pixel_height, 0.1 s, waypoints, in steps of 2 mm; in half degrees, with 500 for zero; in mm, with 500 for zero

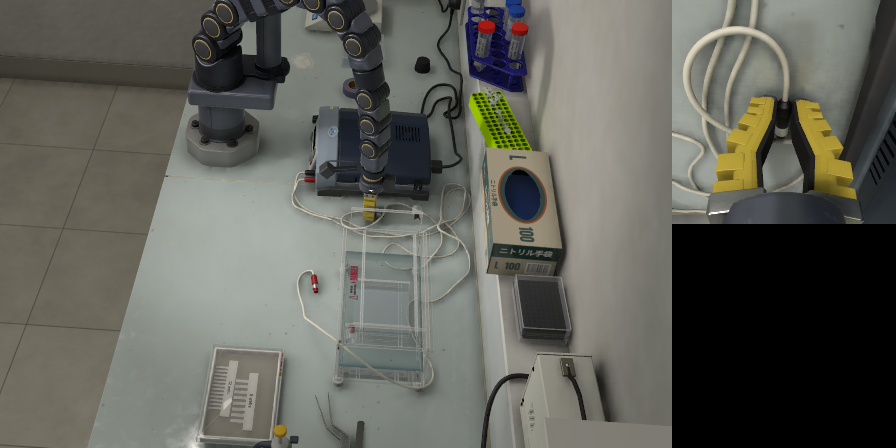R 126 1284 1352, 1 100 0, 14 0 99, 5. Camera 2105, 3 70 71, 100 -4 0

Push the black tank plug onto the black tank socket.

R364200424500491500496
